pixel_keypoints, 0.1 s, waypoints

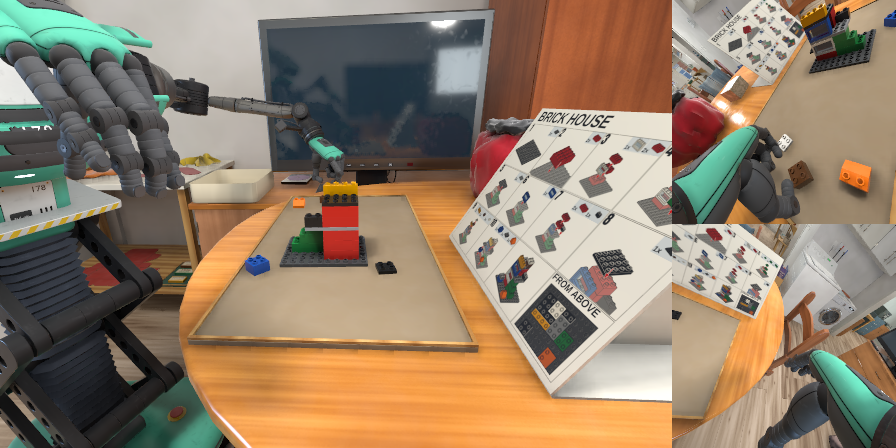R -180 -44 275, 3 94 35, 90 13 -41, 96, tips 15 -12 123, 21 106 124, 4 107 126, -13 107 122, -28 104 102. L -25 -113 975, 3 94 33, -76 -20 63, 20, tips 17 -23 106, 17 -71 108, 7 -44 74, -10 -40 66, -22 -39 59. Base. Camera 287, -3 -94 -34

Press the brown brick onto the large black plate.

R238165500240413499330427500t500500500m500500500r500500500 L489389507486450504494452510i500500500m500500500r500500500l500500499 B500500500
